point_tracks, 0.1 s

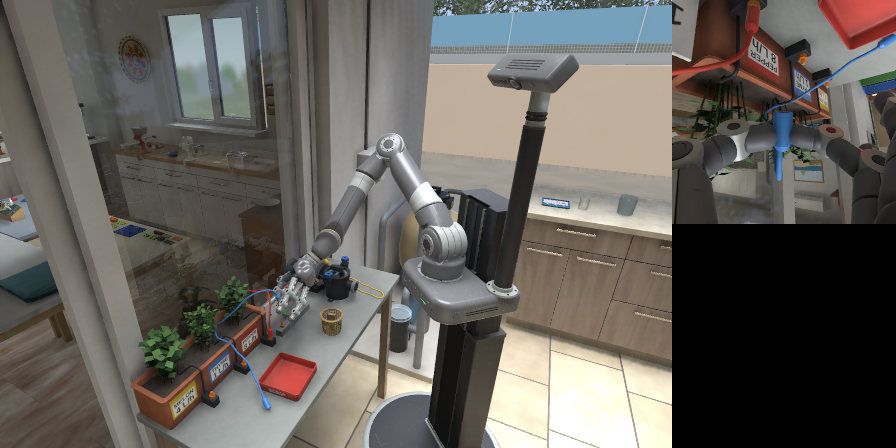R -203 267 1358, -65 75 -7, 43 29 -85, 9, tips 0 -18 157, 30 94 177, 0 14 160, -30 94 177. Base. Camera 1018, -1 -91 -41
0: (299.8, 272.6, 1.366)
1: (276.3, 296.7, 1.370)
2: (278.8, 300.5, 1.345)
3: (0.000, -0.018, 0.157)
4: (0.030, 0.094, 0.177)
5: (0.000, 0.014, 0.160)
6: (-0.030, 0.094, 0.177)
base: (0.000, 0.000, 0.000)

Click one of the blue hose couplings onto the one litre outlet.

0: (301.9, 280.3, 1.422)
1: (277.5, 302.1, 1.418)
2: (279.2, 304.8, 1.401)
3: (0.000, 0.005, 0.139)
5: (0.000, -0.023, 0.131)
